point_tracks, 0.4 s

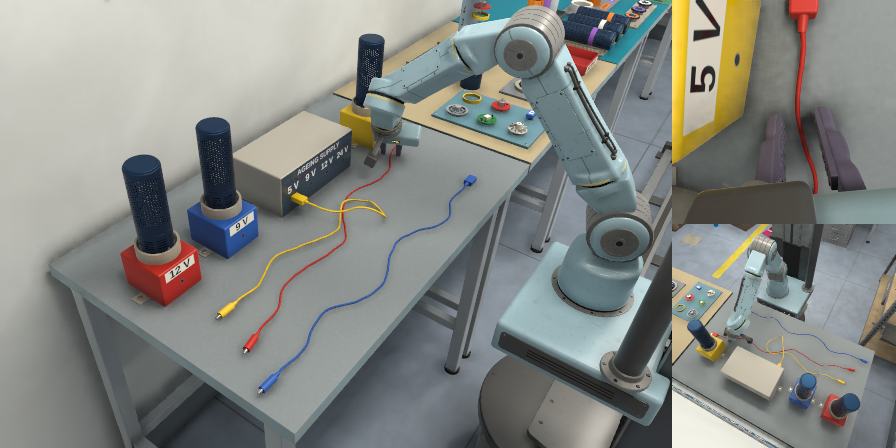R 120 -178 1439, 7 45 89, 98 14 -14, 24. Camera 773, 3 -78 -63
0: (385.5, 118.1, 1.331)
1: (376.1, 147.3, 1.442)
2: (394.3, 149.5, 1.435)

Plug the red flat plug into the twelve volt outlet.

0: (389.9, 119.2, 1.331)
1: (385.1, 149.0, 1.439)
2: (393.4, 150.0, 1.436)
